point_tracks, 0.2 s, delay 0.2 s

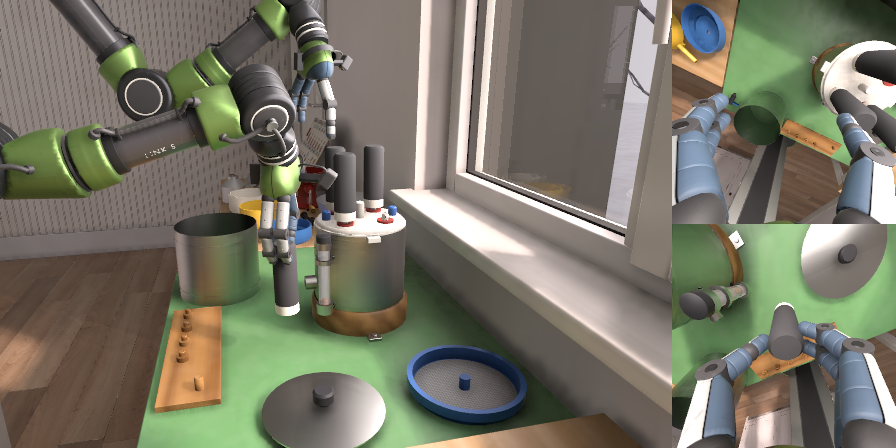R -80 38 762, 1 95 30, -18 29 -94, 30, tips 0 -23 145, 12 23 147, -12 24 147. L -46 -200 976, -6 91 41, 53 38 -76, 120, tips 0 69 145, 12 -67 146, -12 -68 146. Base. Camera 452, -1 -96 -29
0: (279.9, 171.0, 0.726)
1: (287.8, 242.3, 0.785)
2: (278.7, 253.2, 0.738)
3: (0.000, -0.023, 0.145)
4: (0.012, 0.023, 0.147)
5: (-0.012, 0.024, 0.147)
10: (314.1, 58.6, 0.927)
11: (330.0, 130.2, 0.923)
12: (295.1, 114.6, 1.030)
13: (0.000, 0.069, 0.145)
14: (0.012, -0.067, 0.146)
15: (-0.012, -0.068, 0.146)
base: (0.000, 0.000, 0.000)

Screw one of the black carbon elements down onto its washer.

0: (334.2, 143.3, 0.653)
1: (337.1, 225.9, 0.704)
2: (333.4, 233.4, 0.671)
3: (0.000, -0.011, 0.141)
4: (0.012, 0.013, 0.144)
5: (-0.012, 0.012, 0.144)
10: (314.0, 58.8, 0.927)
11: (329.9, 130.5, 0.923)
12: (295.0, 114.8, 1.029)
14: (0.012, -0.068, 0.146)
